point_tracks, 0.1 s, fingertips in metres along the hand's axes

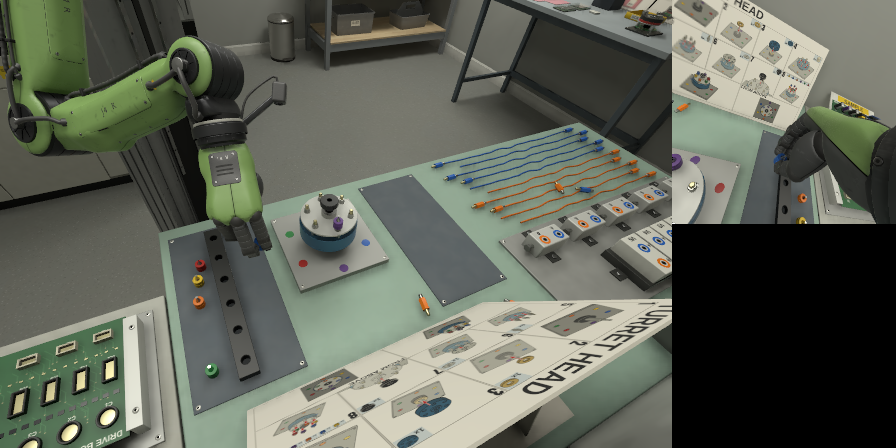R -110 20 474, 5 66 75, 18 74 -65, 7, tips 15 35 124, 24 58 125, 6 58 126, -10 42 56. Base. Camera 1365, 5 -67 -74
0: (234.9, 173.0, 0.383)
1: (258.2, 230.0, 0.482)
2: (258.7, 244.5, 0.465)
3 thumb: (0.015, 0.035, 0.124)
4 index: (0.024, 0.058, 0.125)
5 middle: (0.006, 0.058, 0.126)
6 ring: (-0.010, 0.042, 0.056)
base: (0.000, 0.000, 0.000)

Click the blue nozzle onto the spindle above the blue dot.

0: (235.0, 173.1, 0.383)
1: (258.4, 231.8, 0.480)
2: (258.8, 242.4, 0.467)
3 thumb: (0.017, 0.057, 0.116)
4 index: (0.021, 0.047, 0.121)
5 middle: (0.006, 0.046, 0.120)
base: (0.000, 0.000, 0.109)
